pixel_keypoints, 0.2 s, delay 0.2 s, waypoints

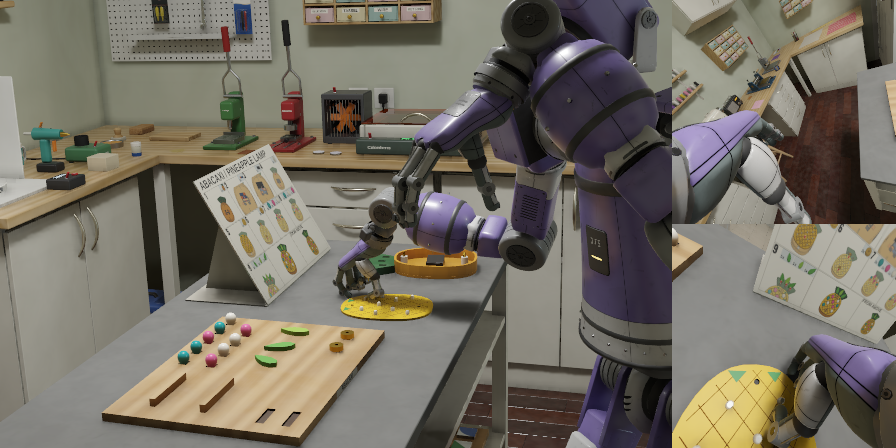R 52 162 2115, 16 98 15, -74 2 68, 30, tips 15 16 107, 16 78 108, 6 44 75, -10 40 67. L 129 -19 1160, 4 97 26, 93 -13 35, 96, tips 15 12 123, 21 -106 124, 4 -106 125, -13 -107 122. Base. Camera 1569, -4 -96 -26

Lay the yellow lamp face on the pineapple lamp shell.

R515531500532613501516612499t501505500i500495500m500499499r500500500 L608320500 B500500500
